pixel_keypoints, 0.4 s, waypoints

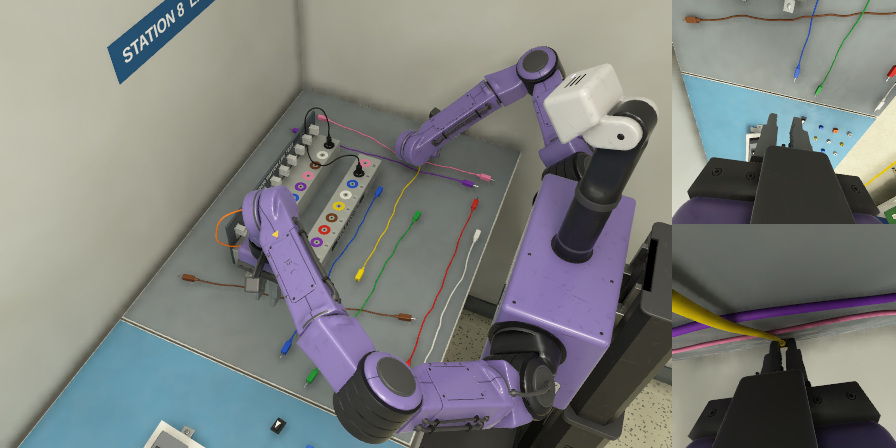R 263 -231 1676, 34 -21 92, -91 -31 26, 11. L -125 127 1094, -11 69 71, 91 35 -20, 21. Base. Camera 1149, 0 -65 -76

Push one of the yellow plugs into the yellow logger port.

R577334425586354434579348432 L433538500 B500500500
